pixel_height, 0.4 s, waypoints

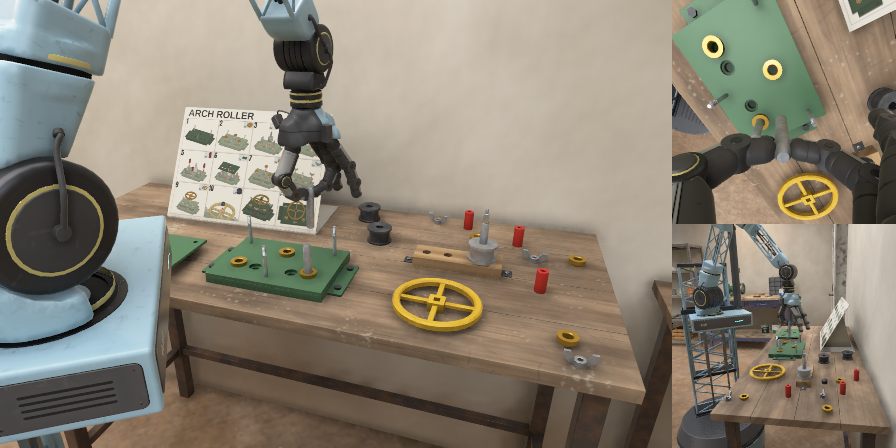R -54 343 916, 1 100 0, 76 -1 65, 10, tips 0 -19 157, 30 95 176, 0 15 160, -30 95 176. Base. Camera 510, 0 40 92, 100 1 0

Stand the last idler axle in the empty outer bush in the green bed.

R239212134500500501490t500508496i500500500m500487493r500500500
